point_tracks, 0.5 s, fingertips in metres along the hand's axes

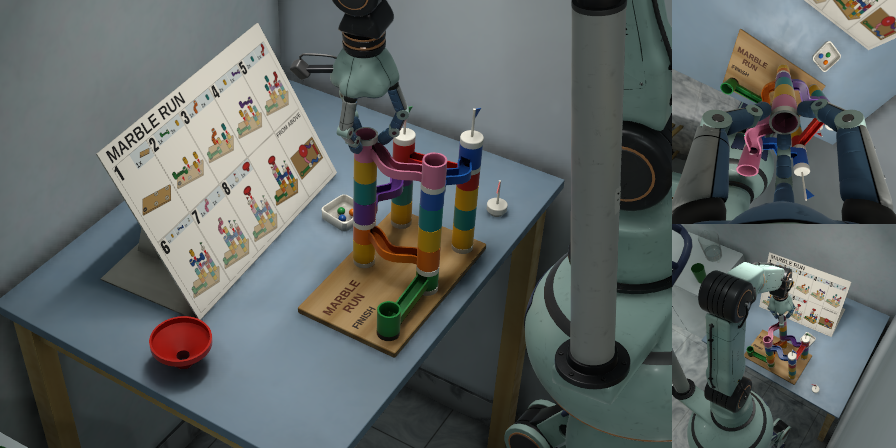R 43 -129 1606, 3 76 65, 53 -57 63, 35, tips 0 -25 146, 23 13 146, -22 13 146. Base. Camera 1202, -1 -76 -65
0: (363.5, 64.2, 1.528)
1: (354.9, 144.2, 1.589)
2: (374.3, 124.6, 1.624)
3 thumb: (0.000, -0.025, 0.146)
4 index: (0.023, 0.013, 0.146)
5 middle: (-0.022, 0.013, 0.146)
base: (0.000, 0.000, 0.000)

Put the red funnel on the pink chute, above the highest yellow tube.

0: (340.1, 56.4, 1.490)
1: (318.4, 152.1, 1.529)
2: (365.5, 106.2, 1.609)
3 thumb: (0.000, -0.062, 0.146)
4 index: (0.054, 0.031, 0.146)
5 middle: (-0.054, 0.031, 0.146)
